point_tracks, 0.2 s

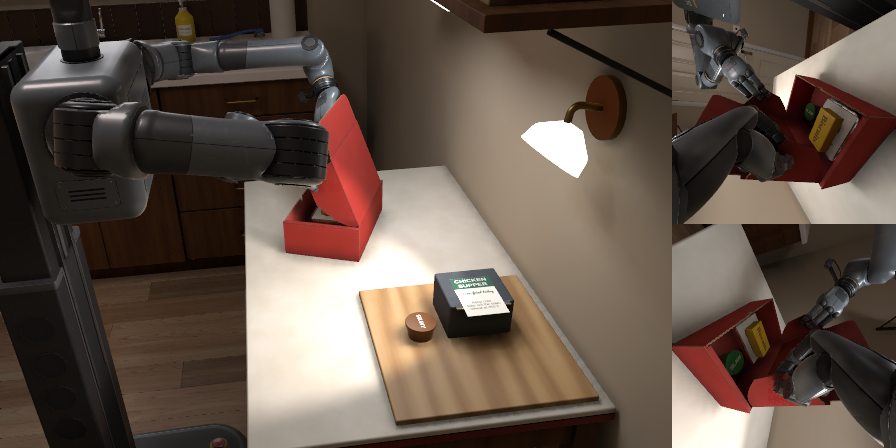R -48 -88 1362, 67 70 27, 20 -51 83, 0, tips 18 38 123, 24 52 125, 6 52 124, -14 42 56. L 21 -199 1545, 61 78 17, 35 -45 82, 0, tips 17 -40 122, 24 -56 124, 6 -53 123, -14 -43 57. Base. Camera 770, -3 -87 -49
0: (274.8, 142.3, 1.330)
1: (311.9, 184.7, 1.354)
2: (314.0, 180.5, 1.370)
3: (0.018, 0.038, 0.123)
4: (0.024, 0.052, 0.125)
5: (0.006, 0.052, 0.124)
6: (-0.014, 0.042, 0.056)
10: (313.8, 103.2, 1.525)
11: (344.9, 141.1, 1.554)
12: (342.2, 144.0, 1.537)
13: (0.017, -0.040, 0.122)
14: (0.024, -0.056, 0.124)
15: (0.006, -0.053, 0.123)
16: (-0.014, -0.043, 0.057)
base: (0.000, 0.000, 0.000)

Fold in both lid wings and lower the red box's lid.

0: (263.3, 156.2, 1.354)
1: (305.4, 192.8, 1.368)
2: (307.5, 188.6, 1.385)
3: (0.019, 0.054, 0.117)
4: (0.023, 0.043, 0.121)
5: (0.006, 0.047, 0.121)
6: (-0.013, 0.042, 0.056)
10: (303.1, 116.6, 1.550)
11: (338.6, 149.9, 1.570)
12: (335.7, 152.8, 1.553)
13: (0.017, -0.052, 0.118)
14: (0.023, -0.046, 0.120)
15: (0.006, -0.050, 0.121)
16: (-0.013, -0.043, 0.056)
